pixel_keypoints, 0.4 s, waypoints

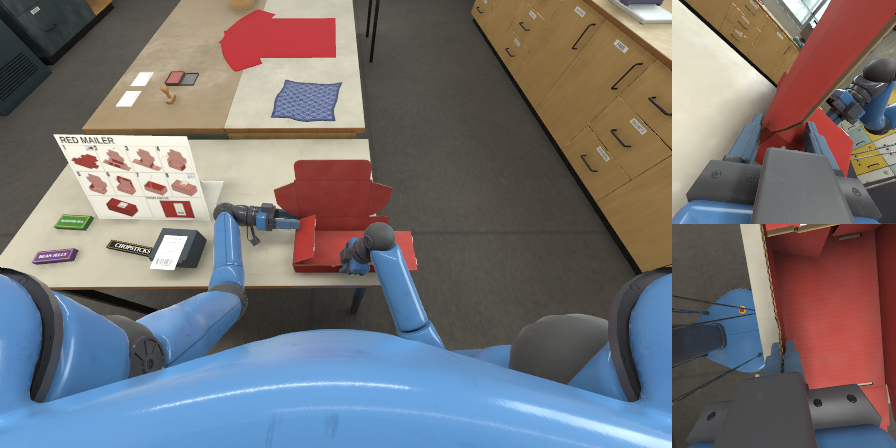R 27 139 767, -35 47 81, -3 -87 49, 7. L -133 -14 813, 98 8 16, 10 47 -88, 58. Base. Head 0 60. Camera 1583, 0 -50 -87

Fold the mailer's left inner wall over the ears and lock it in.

R523544507507569508507561502 L424490497460502503461488492 B500500500
